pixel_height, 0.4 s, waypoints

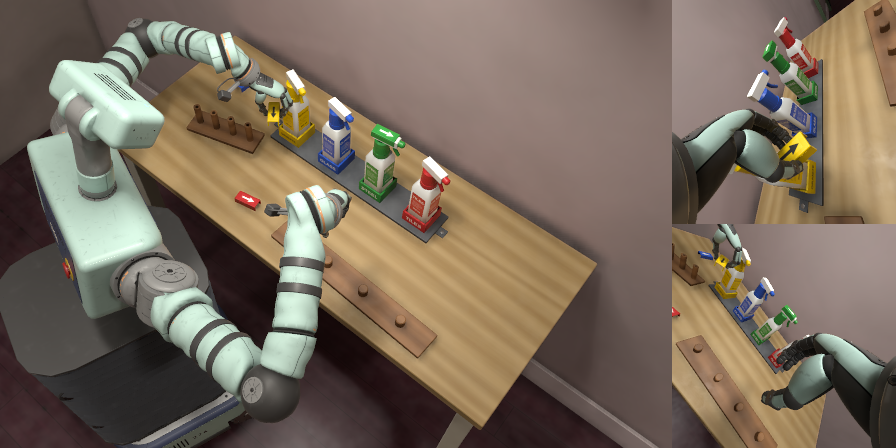R -2 1078 662, 0 100 0, 49 0 87, 40, tips 12 13 105, 20 65 106, 6 66 105. L -142 1199 1041, 0 100 0, -100 0 -1, 23, tips 13 -21 104, 20 -56 105, 6 -56 105. Base. Camera 1385, 0 85 52, 100 0 0

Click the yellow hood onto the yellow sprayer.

R331221307500500500501t500500500i500500500m500500500 L282079256500466500485t501489497i499506499m500505498 B500500500
